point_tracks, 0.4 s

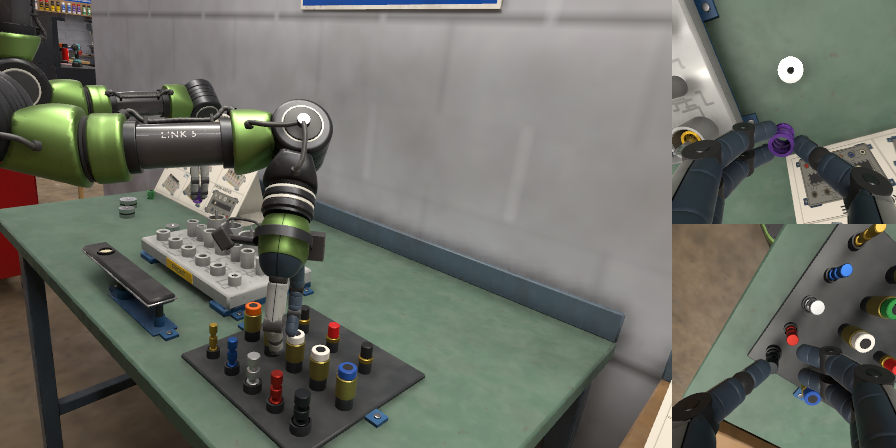R -68 132 594, -8 94 32, 7 -32 95, 23, tips 0 -20 145, 12 19 146, -12 19 146. L -342 -81 1207, -8 94 32, -40 -32 86, 13, tips 0 16 145, 12 -15 147, -12 -14 147. Base. Camera 440, 9 -94 -32
0: (283.9, 239.3, 0.555)
1: (275.7, 340.9, 0.573)
2: (282.0, 322.4, 0.614)
3: (0.000, -0.020, 0.145)
4: (0.012, 0.019, 0.146)
5: (-0.012, 0.019, 0.146)
10: (196.1, 141.9, 1.169)
11: (195.4, 188.5, 1.221)
12: (197.5, 192.1, 1.193)
13: (0.000, 0.016, 0.145)
14: (0.012, -0.015, 0.147)
15: (-0.012, -0.014, 0.147)
base: (0.000, 0.000, 0.000)

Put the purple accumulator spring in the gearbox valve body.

0: (283.8, 239.3, 0.555)
1: (275.6, 340.9, 0.573)
2: (282.0, 322.3, 0.614)
3: (0.000, -0.021, 0.145)
4: (0.012, 0.020, 0.147)
5: (-0.012, 0.020, 0.147)
10: (218.2, 139.3, 1.088)
11: (217.5, 190.6, 1.132)
12: (218.6, 192.7, 1.114)
13: (0.000, 0.007, 0.142)
14: (0.012, -0.008, 0.144)
15: (-0.012, -0.007, 0.144)
